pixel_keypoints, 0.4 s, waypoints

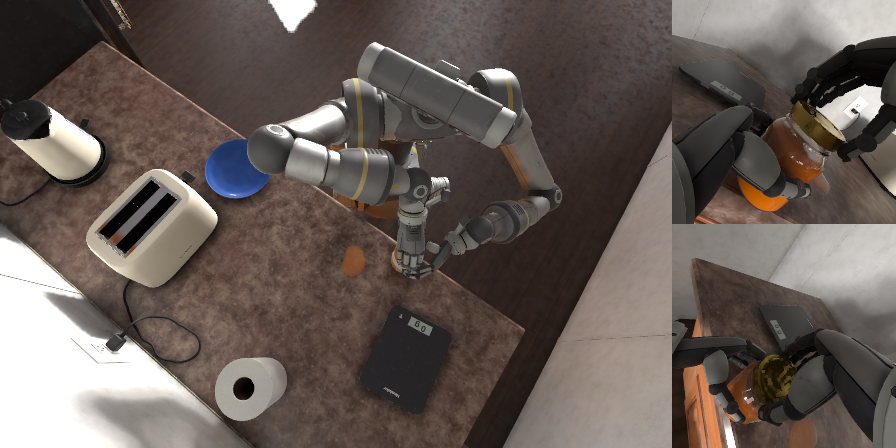R 191 66 933, 3 34 94, 4 94 -34, 62, tips 12 3 104, 18 77 105, 4 77 105, -11 71 102, -24 73 92. L 190 84 987, -97 -10 22, 17 -93 33, 67, tips 13 -1 104, 18 -80 105, 3 -81 105, -10 -80 102, -24 -78 91. Camera 1011, 0 -33 -94

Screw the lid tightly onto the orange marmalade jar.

R583515500563514500586560501t500494500i500508500m500508500r500511500l500508498 L617554500572527498568566503t503452489i500528498m500516499r500507500l501502501
